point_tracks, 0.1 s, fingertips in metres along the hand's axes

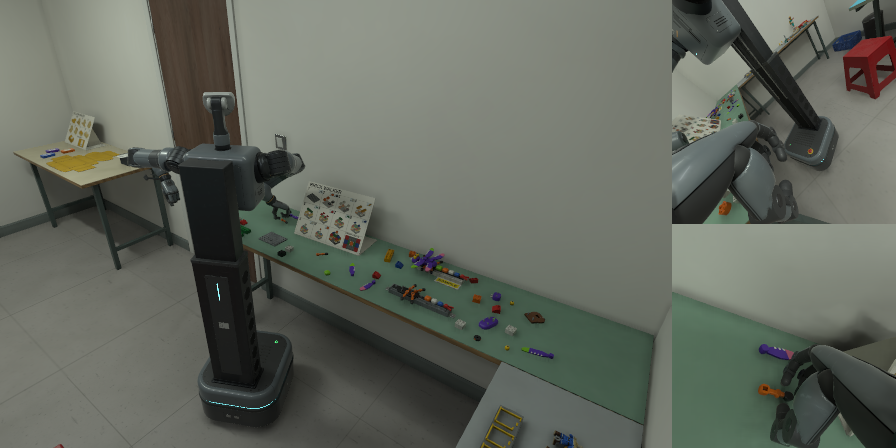R -312 -29 2408, 0 89 46, 94 -15 29, 12, tips 17 27 107, 26 66 109, 6 44 75, -13 40 67. L -916 -108 2303, 2 90 44, -69 -31 65, 13, tips 17 -26 108, 26 -67 109, 6 -44 74, -13 -40 67. Base. Camera 1889, 0 -89 -46
0: (280.3, 199.3, 2.354)
1: (278.9, 218.5, 2.404)
2: (284.2, 217.7, 2.413)
3 thumb: (0.017, 0.027, 0.107)
4 index: (0.026, 0.066, 0.109)
5 middle: (0.006, 0.044, 0.075)
6 ring: (-0.013, 0.040, 0.067)
10: (166.5, 183.5, 2.250)
11: (169.5, 202.8, 2.314)
12: (172.1, 204.5, 2.292)
13 thumb: (0.017, -0.026, 0.108)
14 index: (0.026, -0.067, 0.109)
15 middle: (0.006, -0.044, 0.074)
16 ring: (-0.013, -0.040, 0.067)
base: (0.000, 0.000, 0.000)

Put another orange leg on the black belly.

0: (280.2, 199.4, 2.353)
1: (278.8, 218.7, 2.403)
2: (284.2, 217.8, 2.413)
3 thumb: (0.017, 0.026, 0.107)
4 index: (0.025, 0.066, 0.109)
5 middle: (0.006, 0.043, 0.075)
6 ring: (-0.013, 0.041, 0.066)
10: (166.6, 183.5, 2.250)
11: (169.5, 202.8, 2.314)
12: (172.1, 204.5, 2.292)
13 thumb: (0.017, -0.025, 0.108)
14 index: (0.025, -0.067, 0.108)
